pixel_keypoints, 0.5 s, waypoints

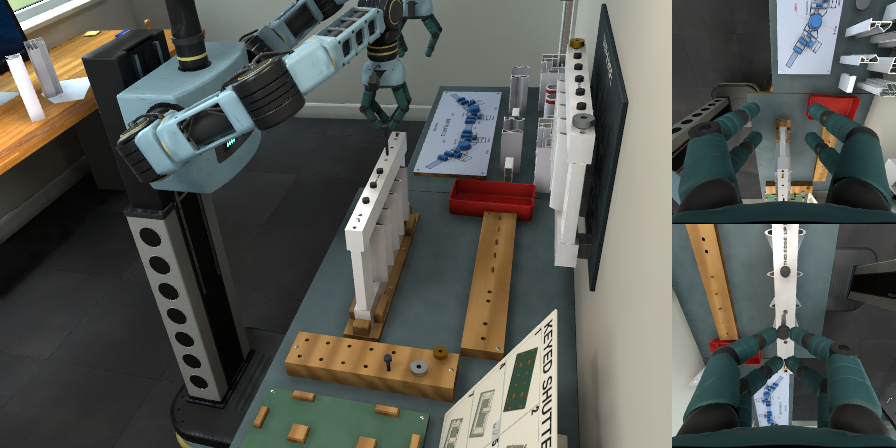R 105 -212 1230, 11 82 56, -95 -7 30, 10, tips 18 -13 131, 19 13 131, -19 9 130, -19 -8 130. L 197 -429 1470, 11 83 55, 95 8 -30, 50, tips 18 33 131, 19 -33 131, -19 -33 131, -19 33 131. Base. Camera 834, -10 -82 -56

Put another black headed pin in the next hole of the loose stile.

R544270504553354505544353503t500505498i500491497m500496498r500504498 L577163500591238501566238499t500500500i500500500m500500500r500500500 B500500500
